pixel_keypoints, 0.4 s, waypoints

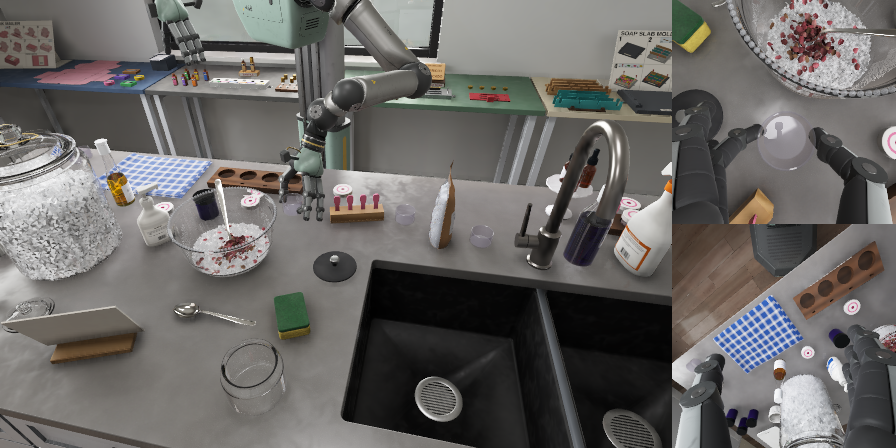R -441 -486 1131, 3 79 62, 74 40 -54, 126, tips 0 -75 145, 23 74 147, 0 74 147, -23 74 147. L -111 -54 1023, -34 91 23, -71 -41 57, 48, tips 0 36 145, 23 -78 145, 0 -30 146, -23 -80 145. Base. Camera 1597, -3 -79 -62

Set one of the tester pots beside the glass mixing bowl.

R333173500332238500359251500 L450393581431447580440459588t500491498i500500500m500514497r500499500 B500500500
